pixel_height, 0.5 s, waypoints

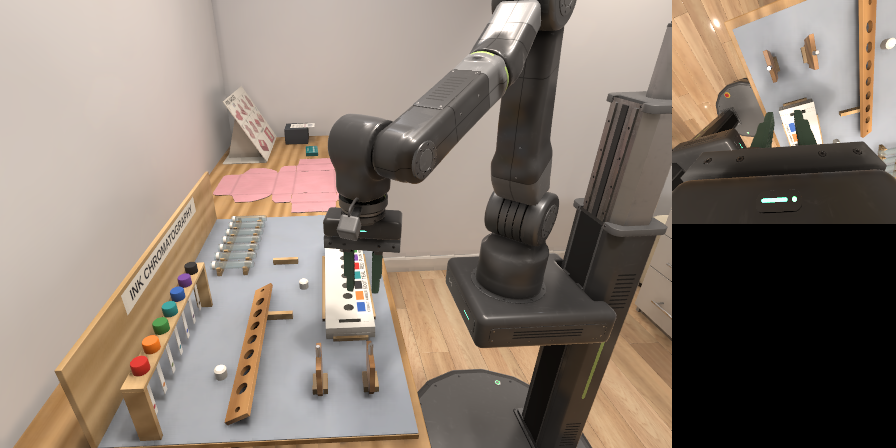R 32 377 528, 0 100 0, -98 0 17, 28. Base. Camera 539, -1 46 89, 100 3 0

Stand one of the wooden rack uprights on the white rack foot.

R369334117500477500500 B500500500
